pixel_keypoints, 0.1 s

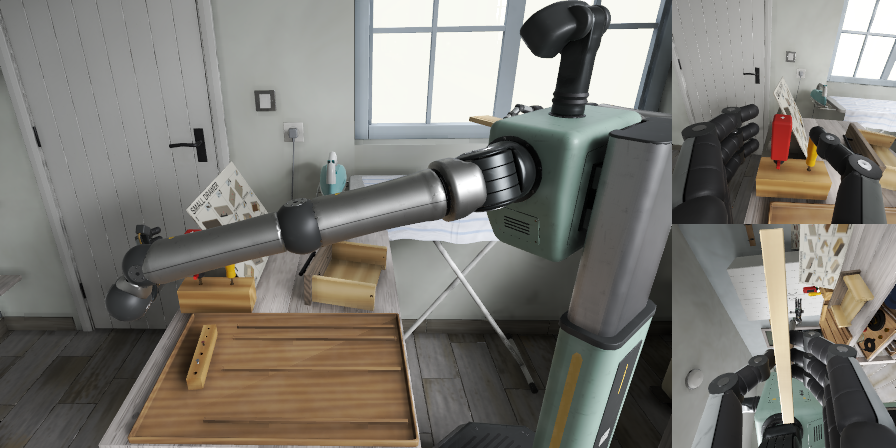R 527 -307 1400, -91 19 -36, 2 91 42, 8, tips 0 -15 144, 23 12 146, 0 11 146, -23 11 146. L -367 38 1032, 3 -42 91, 100 -1 -3, 58, tips 0 39 145, 23 -37 146, 0 -37 147, -23 -37 147. Base. Camera 725, -2 -91 -42

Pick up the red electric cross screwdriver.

R697352505669354507669363504t500531482i500481491m500479490r500481491 L320575509358533508321534508t500500500i500499500m500500500r500500500 B500500500
